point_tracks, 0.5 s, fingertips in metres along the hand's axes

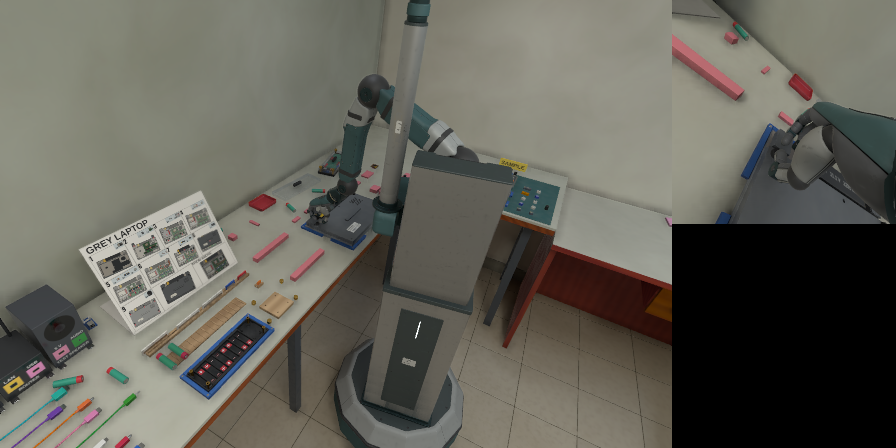R -75 -11 1531, -8 82 57, -80 -39 45, 3, tips 18 33 106, 18 59 108, 6 43 74. Base. Camera 1737, 5 -81 -58
0: (318.4, 195.0, 1.463)
1: (318.9, 221.5, 1.525)
2: (314.5, 219.3, 1.536)
3 thumb: (0.018, 0.033, 0.106)
4 index: (0.018, 0.059, 0.108)
5 middle: (0.006, 0.043, 0.074)
base: (0.000, 0.000, 0.000)

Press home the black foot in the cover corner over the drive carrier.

0: (318.9, 196.8, 1.468)
1: (319.1, 223.0, 1.532)
2: (315.3, 221.1, 1.541)
3 thumb: (0.018, 0.038, 0.106)
4 index: (0.019, 0.052, 0.107)
5 middle: (0.006, 0.044, 0.074)
base: (0.000, 0.000, 0.001)
